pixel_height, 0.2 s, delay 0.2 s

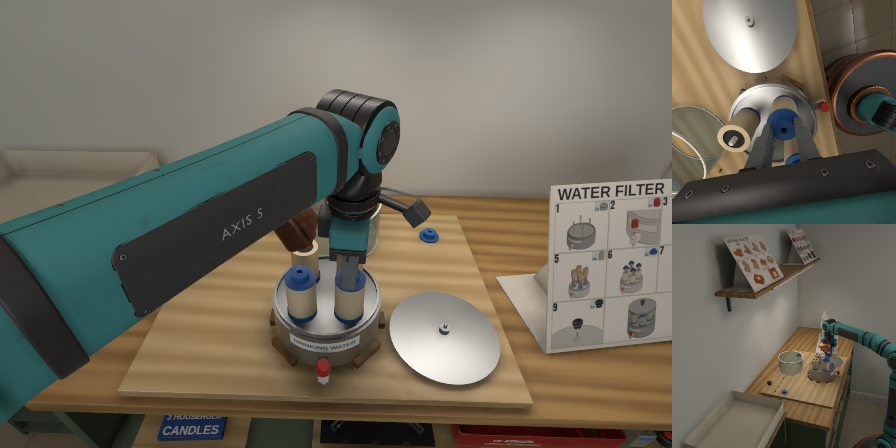R 24 385 380, 1 100 0, -13 0 -99, 28. Camera 573, 0 61 79, 100 -1 0

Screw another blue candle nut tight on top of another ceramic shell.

R349272188500595500490
